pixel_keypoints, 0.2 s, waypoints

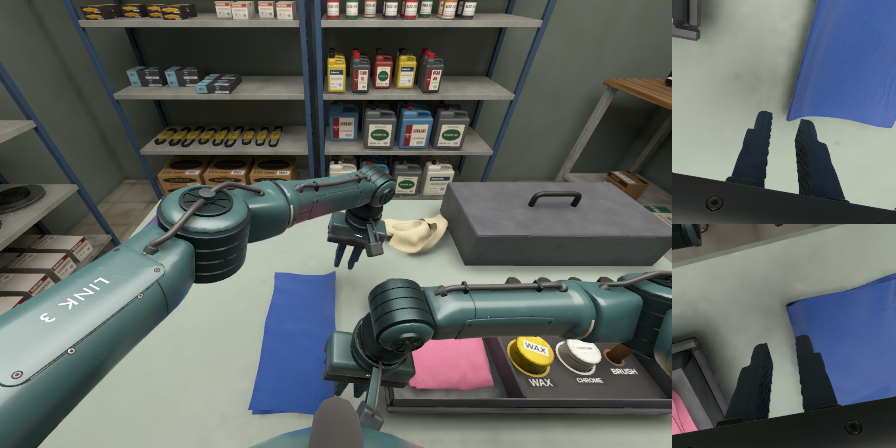R 20 251 443, -24 74 63, -97 -18 -15, 20. L 18 84 644, -24 73 64, -97 -19 -14, 20. Base. Head 0 40. Camera 546, 0 -77 -64

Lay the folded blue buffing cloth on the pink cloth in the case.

R535683504526739506497736502 L518496495492552496513559495 E500500
